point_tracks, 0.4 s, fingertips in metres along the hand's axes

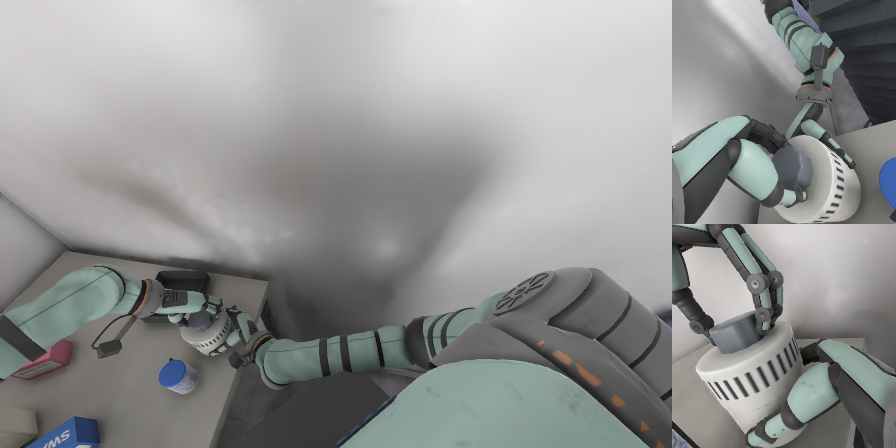R -280 255 613, -91 32 25, -8 -74 66, 81, tips 13 -9 104, 17 87 105, 3 86 105. L -286 205 551, -3 67 74, -92 27 -28, 40, tips 9 -11 104, 19 -62 105, 3 -64 105. Base. Camera 1461, 3 -67 -75
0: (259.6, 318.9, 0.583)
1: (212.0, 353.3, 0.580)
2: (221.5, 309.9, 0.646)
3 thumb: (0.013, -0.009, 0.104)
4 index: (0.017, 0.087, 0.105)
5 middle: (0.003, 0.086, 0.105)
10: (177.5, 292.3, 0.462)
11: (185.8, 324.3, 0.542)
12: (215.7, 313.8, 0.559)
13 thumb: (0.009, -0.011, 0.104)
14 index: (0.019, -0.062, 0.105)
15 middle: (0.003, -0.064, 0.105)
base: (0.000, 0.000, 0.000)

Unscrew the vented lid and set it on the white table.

0: (259.5, 319.1, 0.583)
1: (212.6, 350.3, 0.584)
2: (220.8, 312.8, 0.642)
3 thumb: (0.013, 0.038, 0.103)
4 index: (0.017, 0.057, 0.107)
5 middle: (0.003, 0.066, 0.105)
10: (176.9, 292.1, 0.463)
11: (194.1, 328.5, 0.538)
12: (208.1, 309.3, 0.566)
13 thumb: (0.014, -0.034, 0.100)
14 index: (0.018, -0.049, 0.102)
15 middle: (0.003, -0.056, 0.103)
